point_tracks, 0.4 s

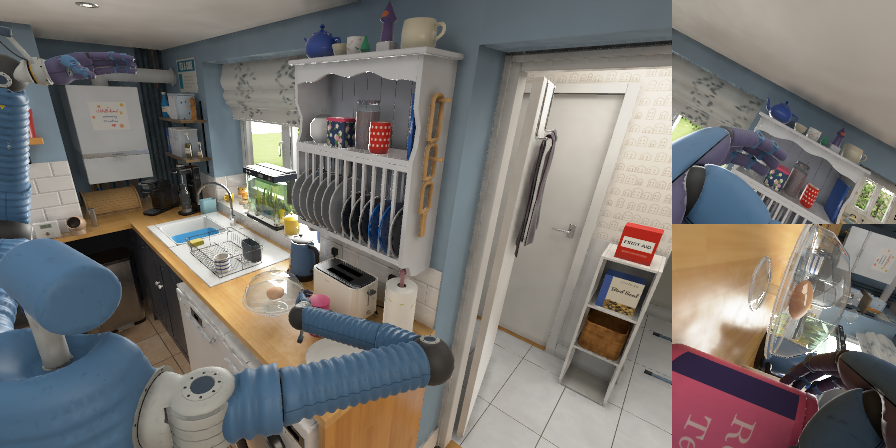R -71 342 1369, 60 19 78, -70 -36 62, 114, tips 15 -23 140, 23 106 142, 6 106 142, -11 107 137. L -569 -395 834, 98 19 -11, -20 62 -76, 116, tips 15 27 139, 23 -111 142, 6 -111 142, -11 -111 137. Camera 935, 2 -93 -36
0: (298.3, 305.1, 1.276)
1: (328.9, 313.6, 1.328)
2: (307.6, 297.0, 1.411)
3: (0.015, -0.023, 0.140)
4: (0.023, 0.106, 0.142)
5: (0.006, 0.106, 0.142)
6: (-0.011, 0.107, 0.137)
10: (68.6, 60.9, 0.847)
11: (90.0, 74.5, 0.782)
12: (128.9, 60.6, 0.886)
13: (0.015, 0.027, 0.139)
14: (0.023, -0.111, 0.142)
15: (0.006, -0.111, 0.142)
16: (-0.011, -0.111, 0.137)

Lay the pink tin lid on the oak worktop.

0: (298.7, 296.9, 1.284)
1: (325.8, 315.4, 1.317)
2: (309.8, 295.5, 1.415)
4: (0.023, 0.106, 0.143)
10: (68.6, 60.9, 0.847)
11: (90.1, 74.5, 0.782)
12: (128.9, 60.6, 0.885)
